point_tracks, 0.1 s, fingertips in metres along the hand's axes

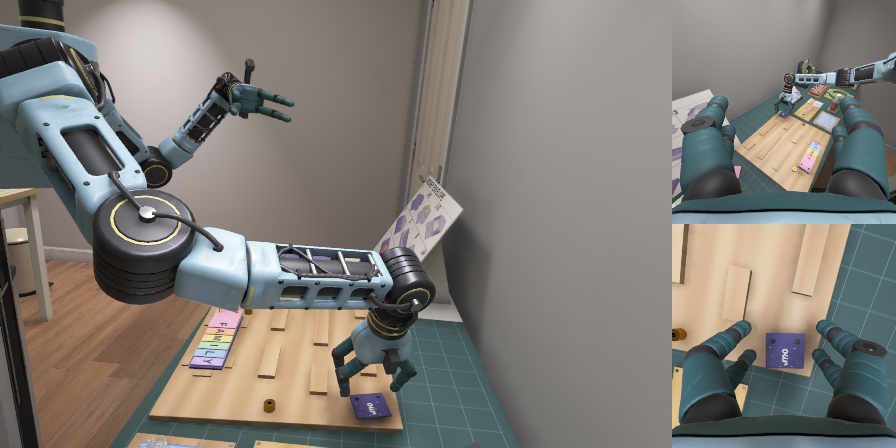R 52 245 663, -15 78 61, 97 0 24, 67, tips 19 -42 131, 19 42 131, -19 41 131, -19 -41 131. L -171 -270 956, 52 43 -74, -83 3 -56, 112, tips 19 66 131, 19 -66 131, -19 -66 131, -19 66 131. Base. Camera 481, 7 -96 -29
0: (383.9, 329.2, 0.590)
1: (341.0, 378.1, 0.652)
2: (392.6, 373.5, 0.673)
3 thumb: (0.019, -0.042, 0.131)
4 index: (0.019, 0.042, 0.131)
5 middle: (-0.019, 0.041, 0.131)
6 ring: (-0.019, -0.041, 0.131)
10: (242.9, 95.8, 1.045)
11: (233.9, 102.3, 0.919)
12: (286.6, 110.0, 0.993)
13 thumb: (0.019, 0.066, 0.131)
14 index: (0.019, -0.066, 0.131)
15 middle: (-0.019, -0.066, 0.131)
16 ring: (-0.019, 0.066, 0.131)
base: (0.000, 0.000, 0.000)

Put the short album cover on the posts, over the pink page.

0: (385.3, 331.2, 0.589)
1: (342.6, 380.7, 0.651)
2: (394.2, 375.8, 0.672)
3 thumb: (0.019, -0.041, 0.131)
5 middle: (-0.019, 0.042, 0.131)
10: (242.8, 95.8, 1.045)
11: (233.7, 102.3, 0.919)
12: (286.4, 110.0, 0.993)
